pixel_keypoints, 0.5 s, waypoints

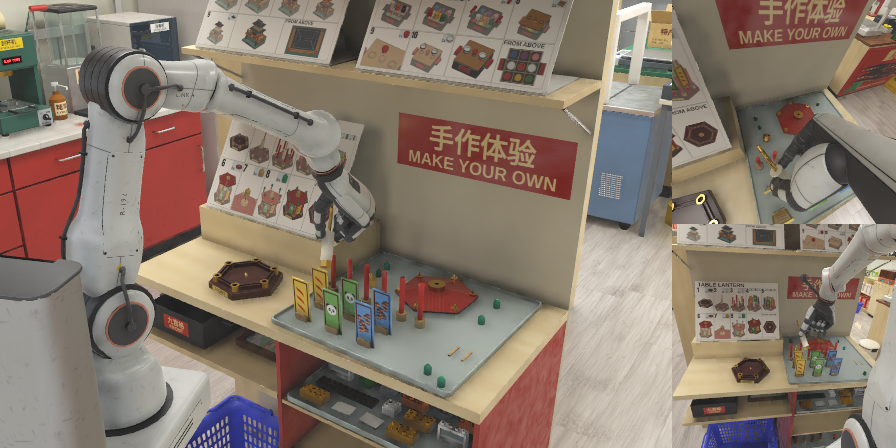R -11 21 1566, -36 69 63, 93 21 29, 8, tips 22 46 176, 22 85 178, 10 64 89, -14 61 79, -31 60 72. Base. Camera 831, 0 -92 -39

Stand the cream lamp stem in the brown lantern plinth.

R464445533434480539442479542t502523492i504477492m500500500r500500500l501500500 B500500500
